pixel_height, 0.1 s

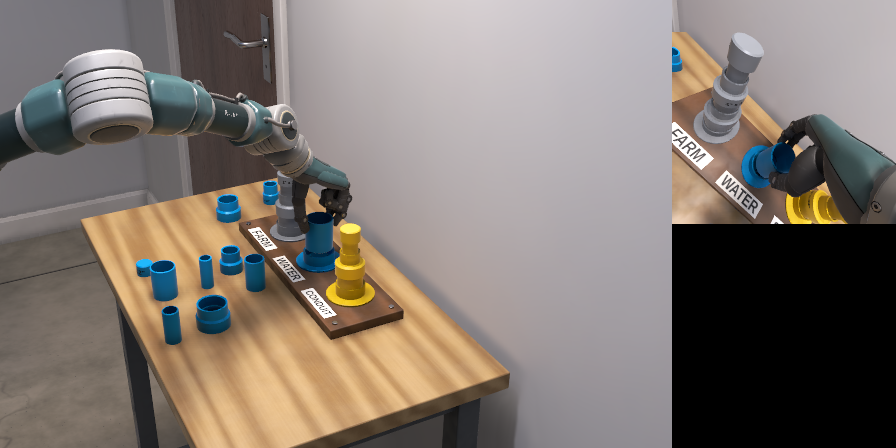R -37 697 1328, -1 100 0, 78 1 62, 41, tips 15 18 124, 24 74 125, 6 75 126, -10 43 56, -22 42 51. Base. Camera 796, -1 47 88, 100 1 0

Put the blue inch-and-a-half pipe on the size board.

R318223091500500500485t501512498i499494499m500494499r500500500l501500501 B500500500
